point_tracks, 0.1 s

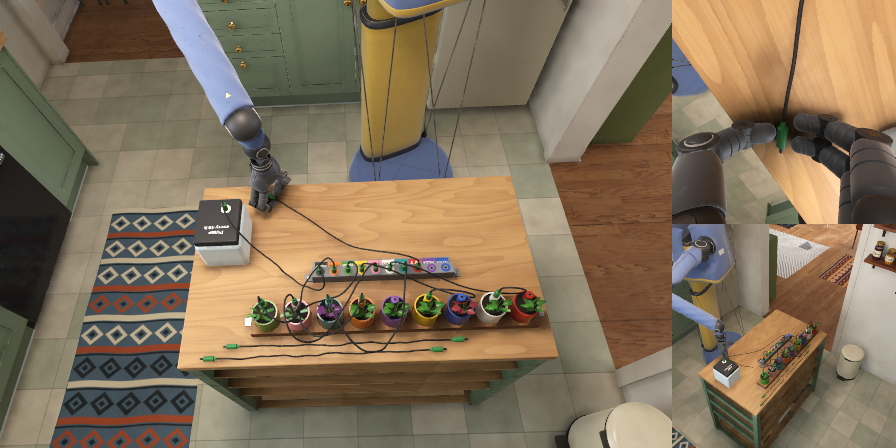R -203 -82 1429, 4 50 87, -50 76 -41, 18, tips 0 -21 159, 15 20 160, -15 20 161. Base. Camera 2071, -4 -50 -87
0: (265.1, 175.4, 1.324)
1: (275.1, 193.0, 1.436)
2: (268.4, 201.8, 1.421)
3: (0.000, -0.021, 0.159)
4: (0.015, 0.020, 0.160)
5: (-0.015, 0.020, 0.161)
base: (0.000, 0.000, 0.000)

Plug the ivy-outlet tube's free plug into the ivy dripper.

0: (265.1, 175.3, 1.324)
1: (274.5, 193.8, 1.435)
2: (269.1, 200.9, 1.422)
3: (0.000, -0.017, 0.159)
4: (0.015, 0.015, 0.160)
5: (-0.015, 0.014, 0.161)
